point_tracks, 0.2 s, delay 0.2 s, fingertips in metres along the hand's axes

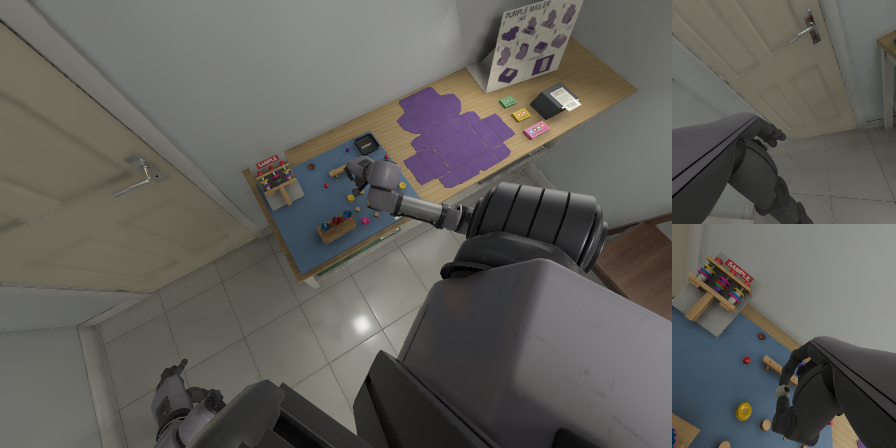R 67 -150 850, 0 31 95, -49 -83 28, 4, tips 15 31 108, 22 57 110, 5 44 66, -12 42 59, -27 39 54. L -347 392 602, 0 32 95, 86 49 -16, 96, tips 15 12 123, 26 -105 124, 5 -106 125, -16 -106 122, -40 -102 103. Base. Camera 1710, 0 -32 -95
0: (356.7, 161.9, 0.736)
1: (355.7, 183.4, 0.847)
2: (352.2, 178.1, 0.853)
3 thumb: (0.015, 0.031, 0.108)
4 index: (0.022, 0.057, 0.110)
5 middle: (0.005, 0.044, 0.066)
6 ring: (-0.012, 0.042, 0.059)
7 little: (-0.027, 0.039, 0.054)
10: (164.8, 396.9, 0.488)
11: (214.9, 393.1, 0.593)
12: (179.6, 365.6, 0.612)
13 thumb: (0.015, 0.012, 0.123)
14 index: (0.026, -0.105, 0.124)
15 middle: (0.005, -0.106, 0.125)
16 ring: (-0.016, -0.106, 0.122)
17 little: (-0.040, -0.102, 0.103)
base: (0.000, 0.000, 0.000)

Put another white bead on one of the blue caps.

0: (339.3, 180.5, 0.686)
1: (341.2, 199.6, 0.798)
2: (336.4, 196.3, 0.802)
3 thumb: (0.016, 0.034, 0.107)
4 index: (0.022, 0.054, 0.108)
6 ring: (-0.011, 0.041, 0.060)
7 little: (-0.027, 0.038, 0.054)
10: (164.9, 397.1, 0.488)
11: (215.0, 393.2, 0.593)
12: (179.7, 365.7, 0.612)
